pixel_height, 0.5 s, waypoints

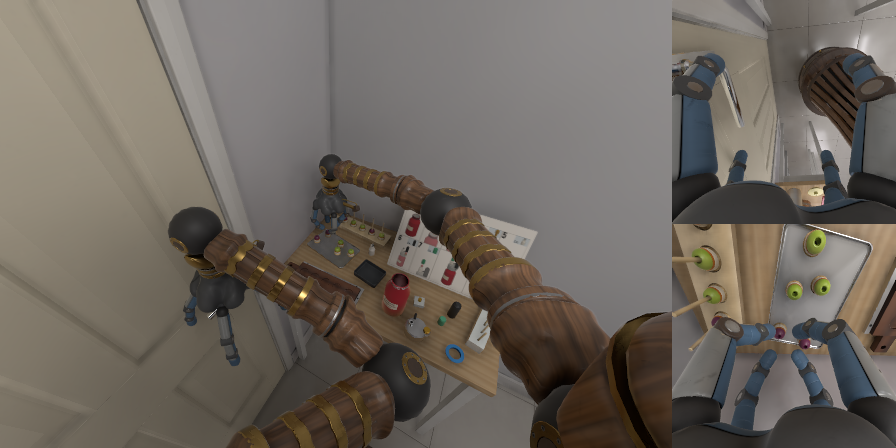R -27 726 772, -4 100 5, -96 -2 -27, 40, tips 0 -30 179, 30 0 179, 0 30 179, -30 0 179. L -240 589 312, 0 100 0, 98 0 19, 195, tips 0 110 179, 110 0 179, 0 -110 179, -110 0 179. Base. Camera 810, 0 68 73, 100 0 0

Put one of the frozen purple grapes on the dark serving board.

R328226055504500502501t500500501i500500500m500500500r500500500 L238311221500500500500 B500500500
